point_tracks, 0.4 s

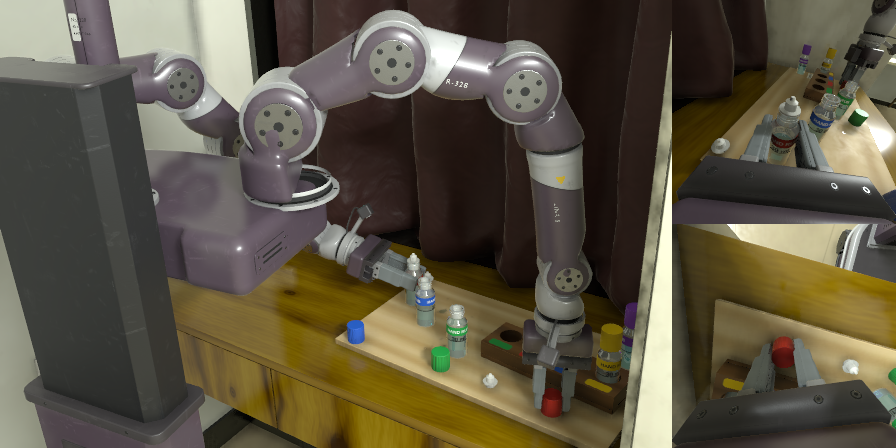R 326 263 1130, 5 91 42, -97 -5 23, 29. L 150 102 1429, 88 37 -30, -44 40 -80, 33. Base. Camera 770, -6 -91 -42
0: (557.1, 329.8, 1.079)
1: (568.0, 398.9, 1.124)
2: (534.1, 395.4, 1.135)
10: (357.7, 252.3, 1.465)
11: (408.4, 283.0, 1.408)
12: (418.5, 270.1, 1.451)
base: (0.000, 0.000, 0.000)

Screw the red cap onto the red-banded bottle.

0: (555.7, 304.5, 1.068)
1: (565.6, 375.0, 1.113)
2: (534.8, 372.8, 1.122)
10: (357.7, 252.4, 1.465)
11: (408.7, 282.6, 1.409)
12: (418.3, 270.4, 1.450)
